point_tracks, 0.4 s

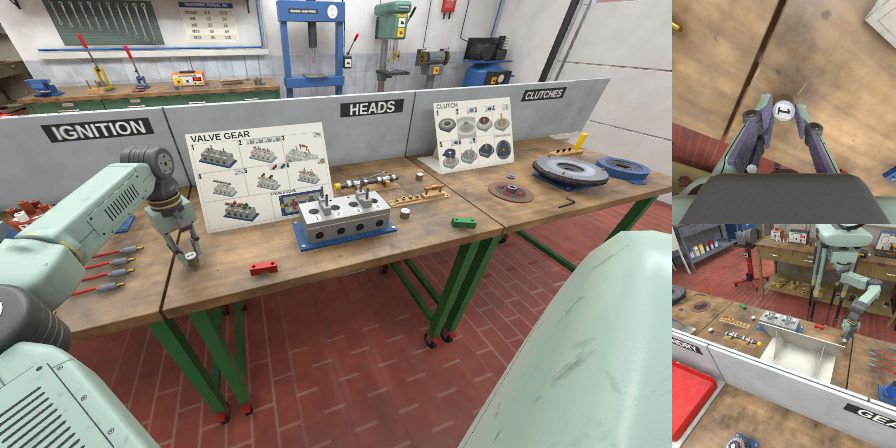R -384 74 674, 0 81 59, 66 -44 60, 28. Base. Head -41 36. Camera 506, 0 -80 -59
0: (170.7, 213.3, 0.603)
1: (178.5, 256.1, 0.659)
2: (196.9, 246.8, 0.688)
base: (0.000, 0.000, 0.000)
head: (-0.710, 0.637)

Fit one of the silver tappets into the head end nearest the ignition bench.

0: (129.5, 208.7, 0.522)
1: (149.7, 255.0, 0.586)
2: (158.4, 249.9, 0.600)
